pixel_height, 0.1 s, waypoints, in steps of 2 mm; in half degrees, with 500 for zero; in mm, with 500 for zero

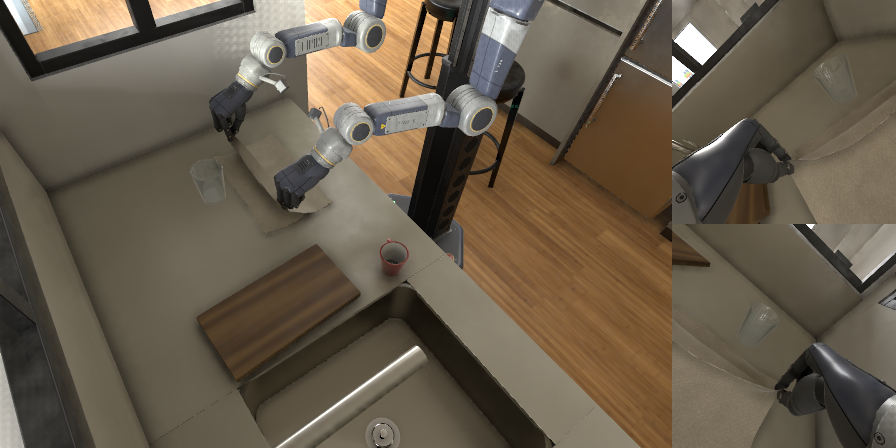R -259 771 868, -16 98 -14, -75 -21 -63, 0, tips 10 39 123, 18 45 124, 6 45 63, -10 43 56, -22 41 51. L -95 770 646, -19 98 -11, 84 22 50, 0, tips 14 -40 126, 16 -53 126, 6 -45 63, -10 -43 56, -22 -42 51. Camera 1795, 1 79 61, 100 -2 0

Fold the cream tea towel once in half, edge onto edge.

R221145502500500500500t507516494i502485492m500500500r500499501l500500500 L278213503500500500500t503476491i504522490m500501501r499500500l500500500
